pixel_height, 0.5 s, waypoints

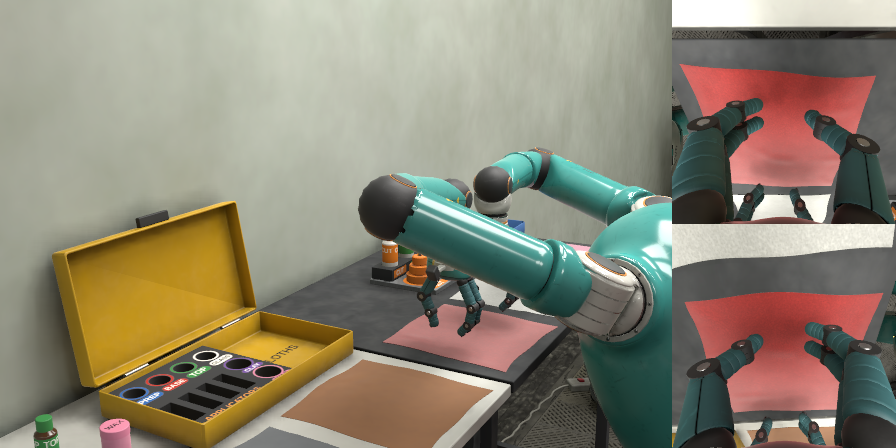R 295 550 1535, 0 100 0, 82 0 -58, 46, tips 0 -32 145, 12 31 147, -12 31 146. L 194 546 1403, -1 100 0, -81 -1 59, 46, tips 0 32 146, 12 -31 147, -12 -31 147. Base. Camera 597, -1 24 97, 100 3 0

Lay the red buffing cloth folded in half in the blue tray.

R490302040500500500501t500499500i500500501m500500500 L449327041500500500499t500500500i500500500m500500500 B500500500
